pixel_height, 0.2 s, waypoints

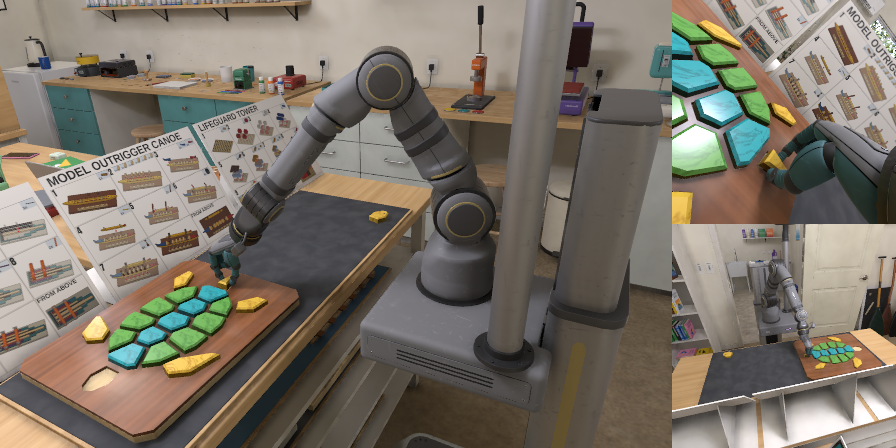R -247 545 881, 0 100 0, -88 0 47, 6, tips 14 27 104, 13 53 105, 6 38 53. Base. Camera 589, -2 44 90, 100 4 0

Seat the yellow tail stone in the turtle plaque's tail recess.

R228266070500500500506t500495500i500505500m500500500 B500499500
